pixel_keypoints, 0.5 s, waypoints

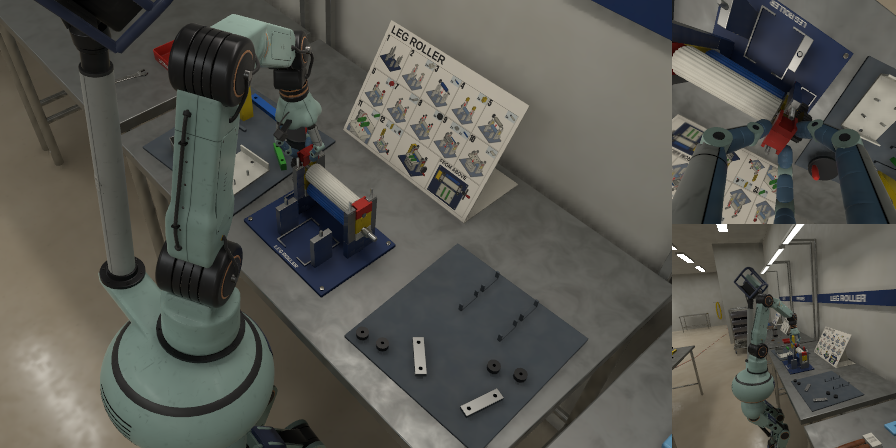R -65 -158 1520, 12 68 72, -64 -50 58, 28, tips 0 -24 147, 17 12 145, -17 12 145. Base. Camera 2076, 0 -66 -75

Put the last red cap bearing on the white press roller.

R460331508474401510464392505t500506498i497496498m503497499 B500500500
